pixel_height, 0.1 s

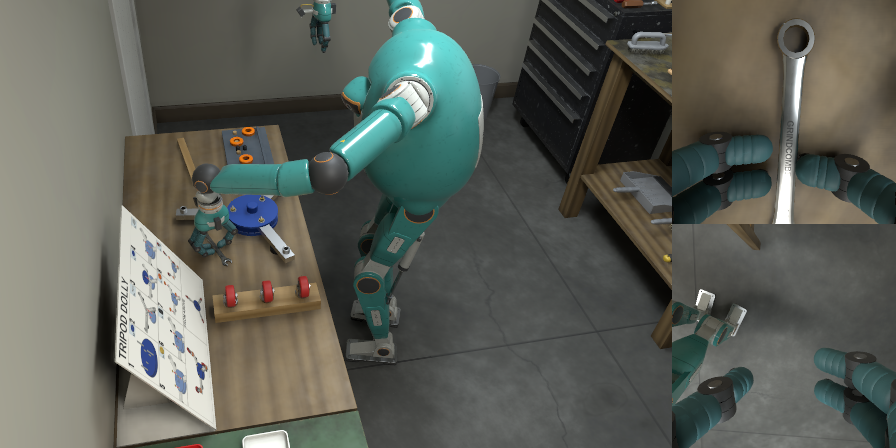R -2 977 2021, 0 100 0, -35 0 94, 40, tips 0 -29 145, 12 28 146, -12 28 146. L -257 1187 1238, 0 100 1, 83 -1 56, 13, tips 0 15 129, 12 -15 130, -12 -15 130. Base. Camera 1187, 3 66 75, 100 -5 0

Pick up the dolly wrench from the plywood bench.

R320043210500500500499t500500500i500500500m500501500 L214249000500500500491t500496500i500506500m500506500
